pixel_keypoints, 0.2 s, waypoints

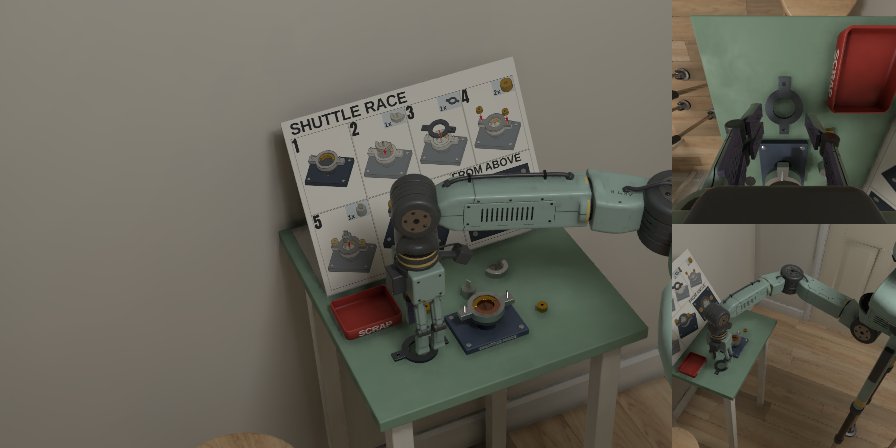R 133 161 1743, 9 76 64, -35 -58 74, 55. Base. Camera 1304, -9 -76 -64

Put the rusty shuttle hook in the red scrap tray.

R596536490602633499593612482 B500500500
